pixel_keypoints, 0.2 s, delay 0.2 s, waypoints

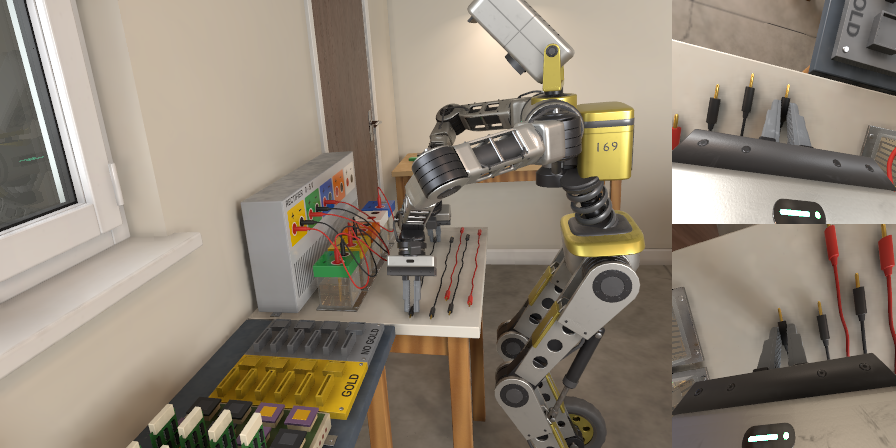R 317 43 1705, 22 73 65, 95 -2 -30, 11. L 178 195 1253, -2 99 -13, -95 2 30, 11. Base. Camera 579, -11 -95 -29

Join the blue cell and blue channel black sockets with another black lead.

R593469498594512497600511498 L574533497570609496578609498 B500500500
